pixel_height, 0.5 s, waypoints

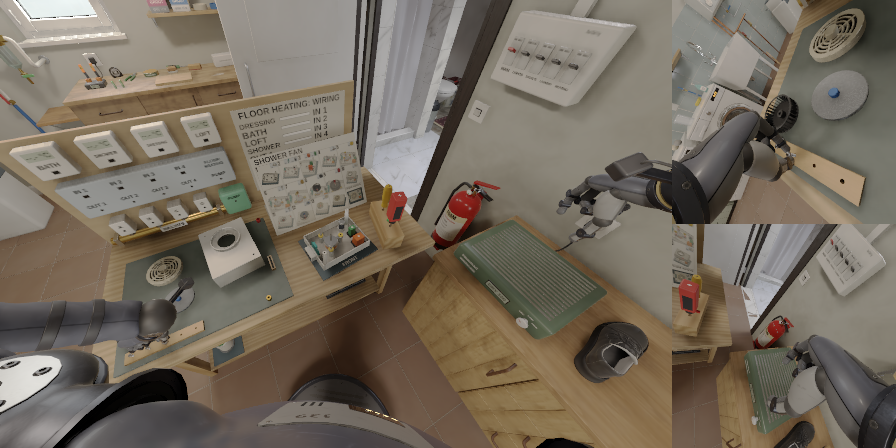R 454 330 283, 0 100 0, 28 0 96, 37, tips 15 11 124, 15 82 126, 6 44 74, -10 40 66, -22 39 60. L -482 675 153, -4 98 -17, 98 0 -21, 0, tips 15 -36 124, 16 -56 125, 7 -44 71, -10 -40 63, -21 -39 57. Base. Head 8 50. Camera 718, 0 77 64, 100 0 0

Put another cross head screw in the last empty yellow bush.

R569220387500500500499t500500500i500501500m500500500r500500500l500500500 L173325067500514500501t500498499i500502499m500500500r500500500l500500500 B500500500
